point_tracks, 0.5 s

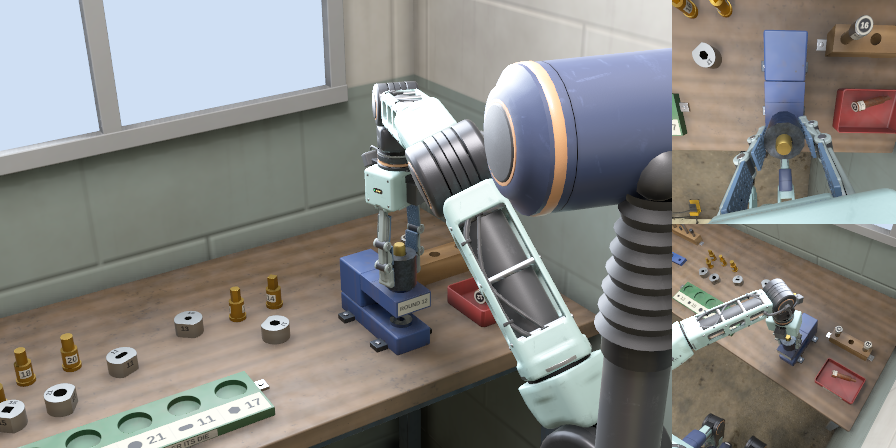R 106 70 1519, 5 90 43, 70 -34 63, 53. Base. Camera 862, -4 -90 -43
0: (397.6, 199.0, 1.468)
1: (384.3, 273.6, 1.497)
2: (413.2, 257.5, 1.542)
base: (0.000, 0.000, 0.000)

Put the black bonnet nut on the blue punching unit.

0: (397.4, 200.3, 1.466)
1: (374.9, 270.0, 1.512)
2: (423.4, 262.7, 1.526)
